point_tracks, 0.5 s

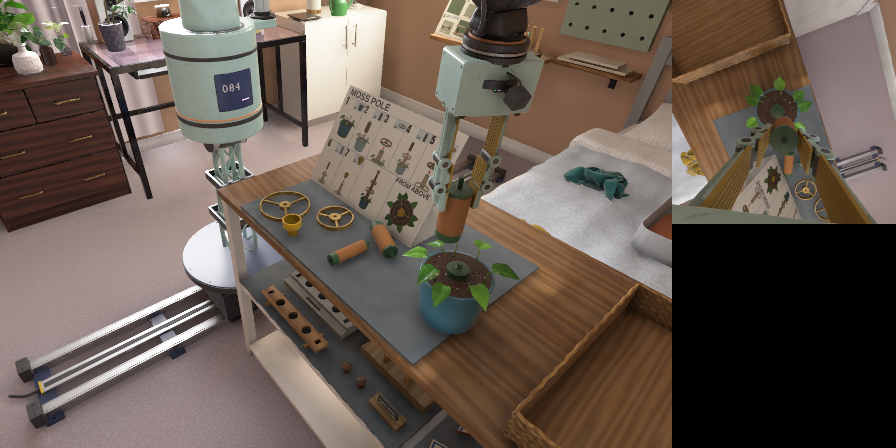R 213 -53 755, -3 79 62, -98 9 -17, 49. Camera 698, 2 -80 -60
0: (472.4, 129.7, 0.681)
1: (474.9, 191.2, 0.760)
2: (438.2, 194.2, 0.749)

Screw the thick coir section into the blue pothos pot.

0: (486.4, 160.9, 0.693)
1: (484.8, 216.7, 0.775)
2: (456.1, 224.7, 0.754)
